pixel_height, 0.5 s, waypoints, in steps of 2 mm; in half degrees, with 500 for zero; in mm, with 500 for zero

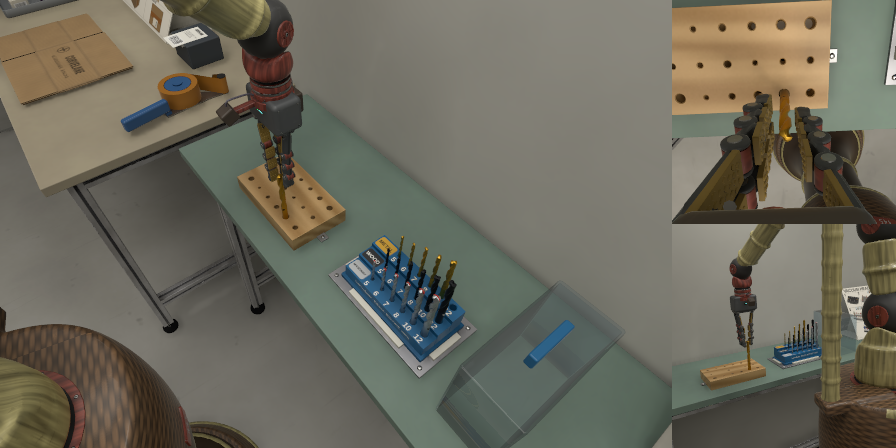R -104 560 586, 0 100 -1, 60 -1 -80, 19. Camera 1576, -1 77 64, 100 1 0

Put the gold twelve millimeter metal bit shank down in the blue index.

R281173508501500500481
